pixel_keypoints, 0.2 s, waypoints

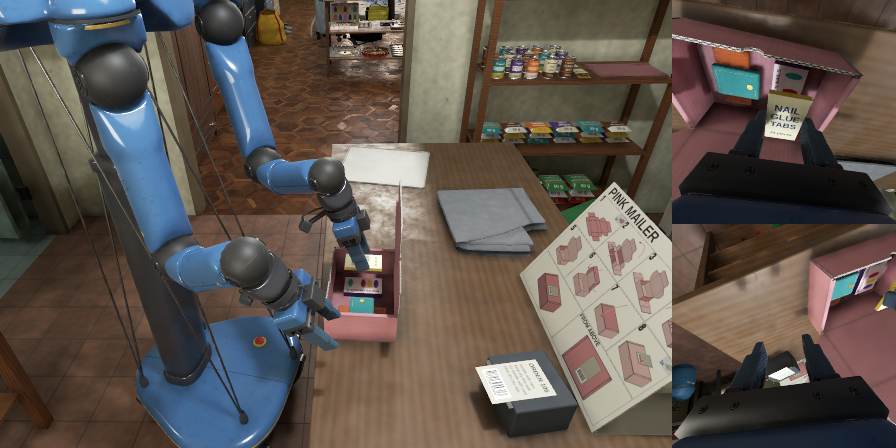R -11 187 838, 56 58 59, 8 -74 66, 50. L 61 76 1076, 36 79 50, 9 -57 82, 49. Base. Camera 1571, -2 -83 -56

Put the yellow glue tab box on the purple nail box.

R451605500 L507495509526544506525569511 B500500500
